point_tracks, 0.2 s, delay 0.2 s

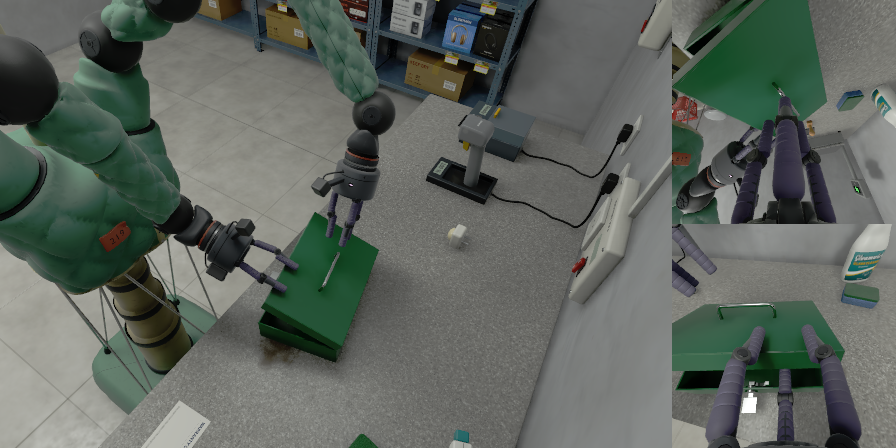R -101 107 837, 85 52 11, -9 34 -93, 49. L 9 22 856, -24 89 39, 94 32 -16, 30. Camera 831, 3 -67 -74
0: (228.9, 246.5, 0.823)
1: (286.4, 270.2, 0.869)
2: (279.3, 286.8, 0.804)
10: (355.1, 177.7, 0.810)
11: (351.6, 238.0, 0.852)
12: (327.9, 229.9, 0.860)

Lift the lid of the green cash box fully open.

0: (249.7, 230.1, 0.768)
1: (303.4, 262.1, 0.825)
2: (299.3, 279.3, 0.763)
10: (350.9, 135.6, 0.860)
11: (364.4, 196.9, 0.890)
12: (325.4, 189.3, 0.914)
